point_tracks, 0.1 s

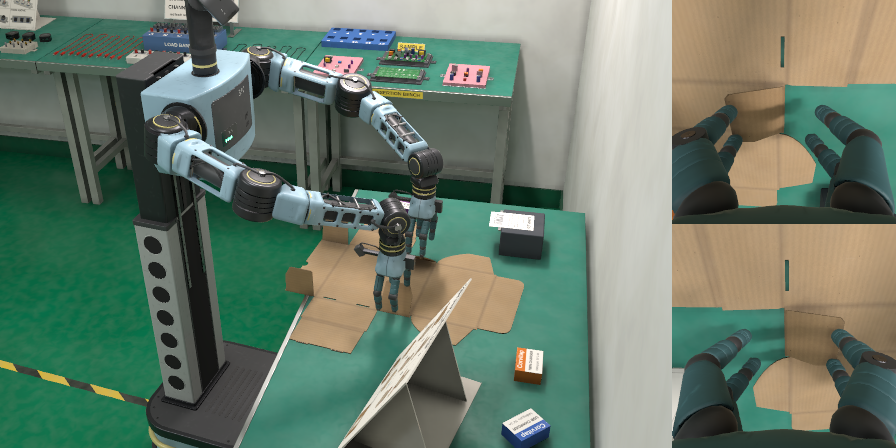R 133 167 1872, 4 83 56, 37 -54 76, 83, tips 19 -42 132, 19 57 130, -19 57 130, -19 -36 133. L 223 42 2071, 1 87 49, 35 -46 81, 80, tips 19 40 132, 19 -56 130, -19 -57 130, -19 33 132. Base. Camera 1193, -2 -85 -53
0: (391.4, 253.1, 1.804)
1: (384.2, 307.4, 1.833)
2: (397.9, 281.1, 1.911)
3: (0.019, -0.042, 0.132)
4: (0.019, 0.057, 0.130)
5: (-0.019, 0.057, 0.130)
6: (-0.019, -0.036, 0.133)
10: (422.6, 198.4, 2.012)
11: (425.5, 230.1, 2.112)
12: (415.2, 248.5, 2.030)
13: (0.019, 0.040, 0.132)
14: (0.019, -0.056, 0.130)
15: (-0.019, -0.057, 0.130)
16: (-0.019, 0.033, 0.132)
base: (0.000, 0.000, 0.000)

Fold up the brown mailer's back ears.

0: (391.8, 248.8, 1.798)
1: (384.4, 304.1, 1.824)
2: (398.6, 277.3, 1.906)
3: (0.019, -0.053, 0.131)
4: (0.019, 0.050, 0.130)
5: (-0.019, 0.050, 0.130)
6: (-0.019, -0.053, 0.132)
10: (422.8, 194.6, 2.006)
11: (424.0, 230.3, 2.089)
12: (418.2, 240.7, 2.043)
13: (0.019, 0.030, 0.131)
14: (0.019, -0.020, 0.127)
15: (-0.019, -0.019, 0.126)
16: (-0.019, 0.031, 0.131)
base: (0.000, 0.000, -0.001)
